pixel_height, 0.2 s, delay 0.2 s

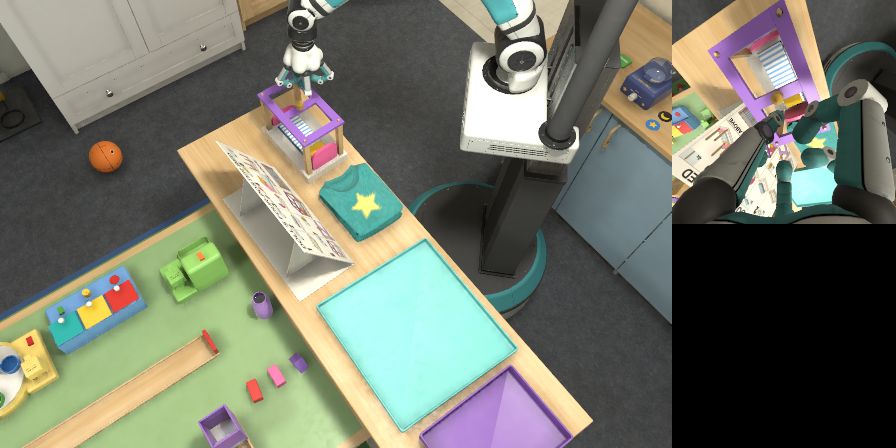R -127 1228 1129, -7 100 0, 73 5 -69, 29, tips 0 -12 152, 26 -8 108, 16 22 108, -16 22 108, -25 -8 108. Base. Camera 1518, -3 87 48, 100 3 0

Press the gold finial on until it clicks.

R329072339503500527492t500512494i500500500m500500500r500499501l500500500 B500500500
